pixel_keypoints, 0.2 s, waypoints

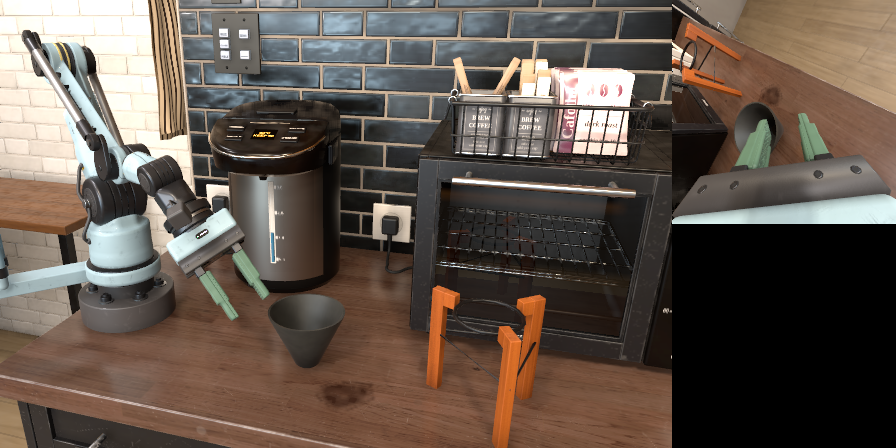R -124 107 772, 58 81 -6, -79 54 -29, 40. Camera 484, 0 -94 -34

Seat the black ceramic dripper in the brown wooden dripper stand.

R365508504
